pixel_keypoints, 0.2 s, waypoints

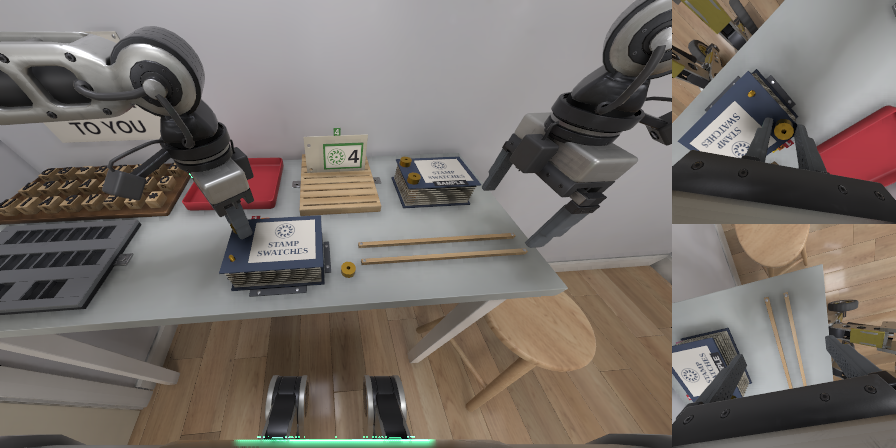R 270 -24 343, 0 66 75, 8 75 -66, 110. L -159 -2 364, 0 66 75, -65 -57 50, 32. Base. Head 0 49. Camera 342, 0 -66 -75

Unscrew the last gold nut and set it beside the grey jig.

R737363498652436499704526498 L370400498408480509394515487 B500500500 E499500
